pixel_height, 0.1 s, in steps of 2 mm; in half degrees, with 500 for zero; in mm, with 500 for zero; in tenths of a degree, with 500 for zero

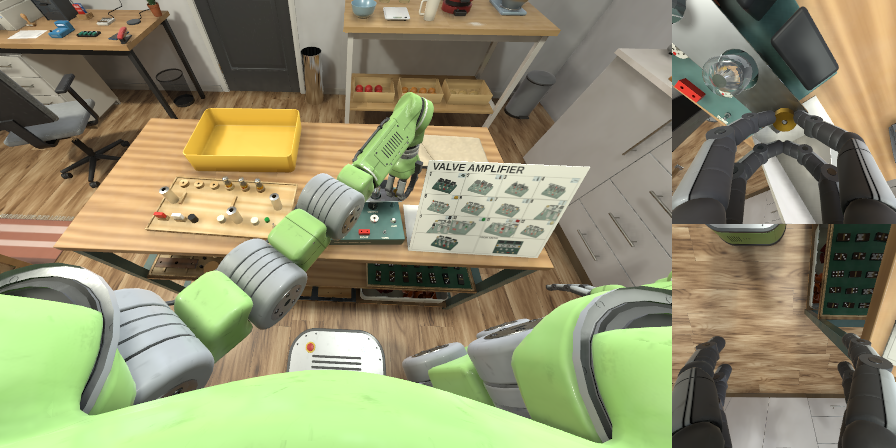R 599 607 91, 0 100 0, 1 0 100, 126, tips 18 -74 147, 18 74 147, -18 74 147, -18 -74 147. L 207 563 455, 13 98 -12, 66 0 75, 18, tips 19 17 146, 18 -17 146, -18 -6 142, -18 4 142. Base. Camera 1476, 0 86 51, 100 0 0

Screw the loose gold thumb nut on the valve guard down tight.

R572316434500500500500i500500500m500500500r500500500 L401192456500507500485t499479491i502528486m500515492r500484491 B500500500
